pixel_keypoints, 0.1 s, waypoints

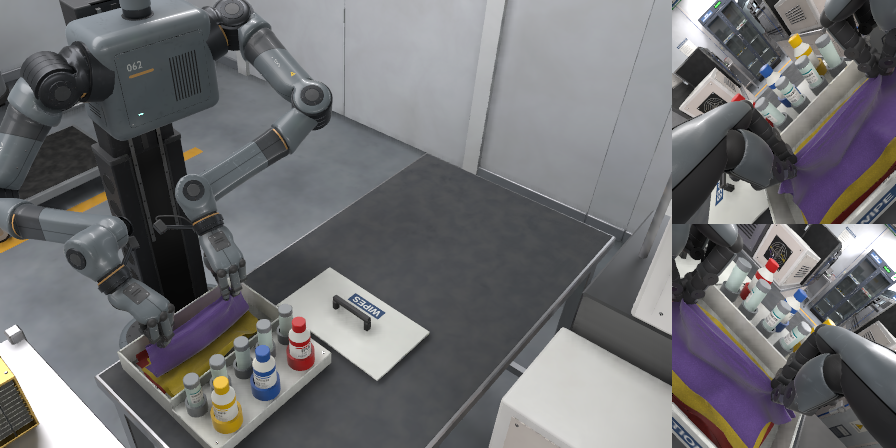R -334 221 1226, 11 84 54, 86 19 -47, 0, tips 17 36 124, 23 47 124, 6 46 124, -14 42 56. L -227 145 1323, 11 83 54, -57 -40 72, 0, tips 16 -37 124, 24 -48 124, 6 -46 124, -14 -43 56. Base. Camera 1039, 0 -78 -63

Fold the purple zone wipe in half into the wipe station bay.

R318612502332681500339686500t504528488i499487494m500490493r500499502 L386546503397613501401619500t504472488i499513494m500511494r500501500 B500500500
